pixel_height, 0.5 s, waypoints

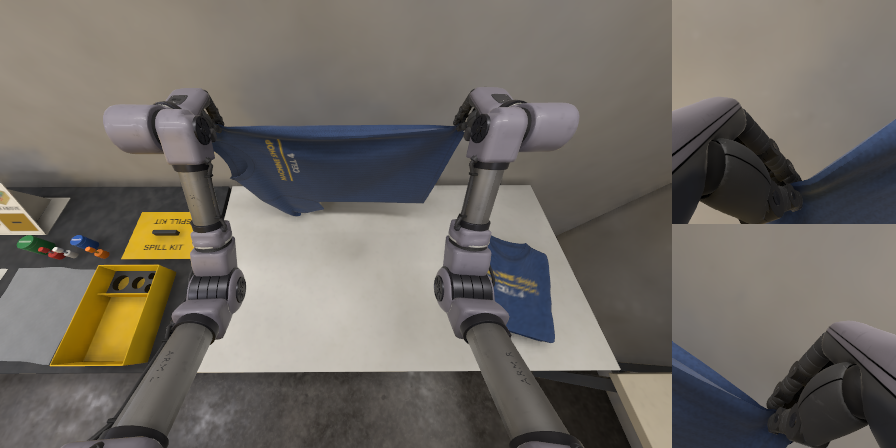R 310 386 479, 0 91 42, -1 -42 91, 0, tips 13 38 125, 21 52 126, 5 53 126, -11 48 122, -28 48 110. L -295 385 475, 0 91 42, 1 42 -91, 0, tips 14 -36 125, 21 -51 126, 5 -51 126, -11 -48 122, -28 -49 110. Base. Head 0 63. Camera 885, 0 89 45, 100 0 0

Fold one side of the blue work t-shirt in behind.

R455146460497500500500t509545474i498473486m500485492r500499499l500500500 L220148461498500500500t507455474i498526486m500514492r500500500l500499500 B500500500 E500500
